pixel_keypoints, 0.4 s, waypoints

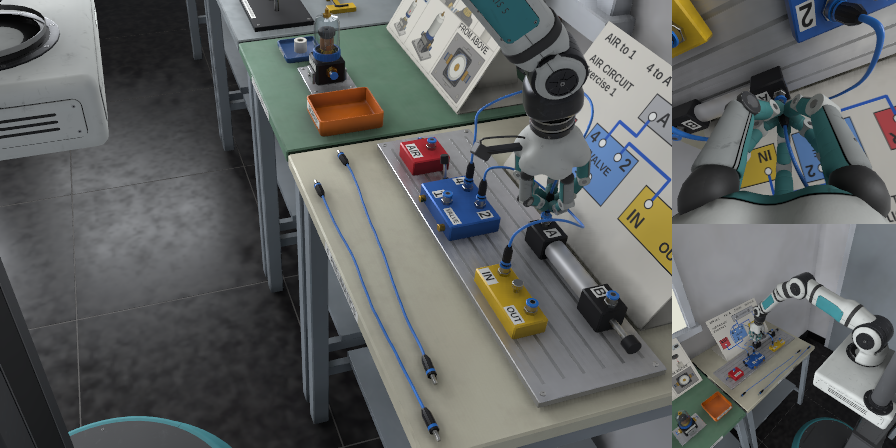R 324 -37 1101, 19 65 73, 81 -53 26, 6, tips 0 -12 143, 10 -3 142, 6 8 143, -6 9 143, -11 -4 143. Base. Camera 771, 0 -77 -64

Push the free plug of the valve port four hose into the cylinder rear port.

R710389511698486507719463512t500526480i468512469m478472467r521471467l535509467
